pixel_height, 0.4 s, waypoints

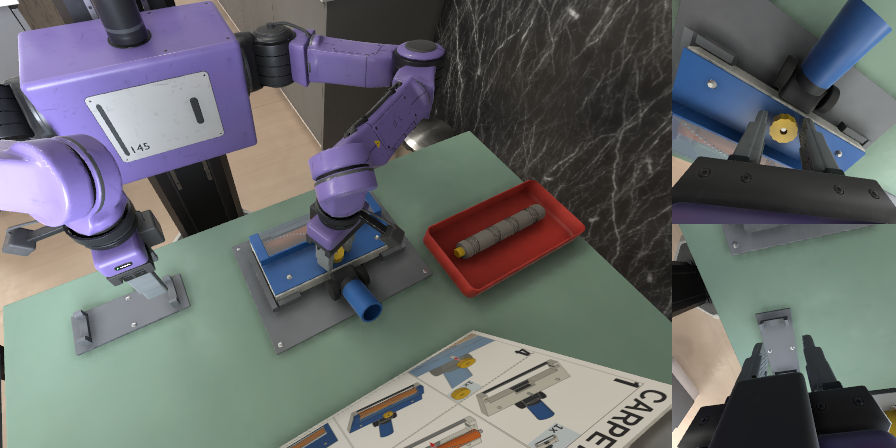R -248 478 224, 0 100 0, 48 0 -88, 47. L 26 545 303, 0 100 0, -64 0 -76, 42. Base. Camera 599, 4 83 56, 100 -5 0

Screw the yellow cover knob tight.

R149272121 L334252055500385500500
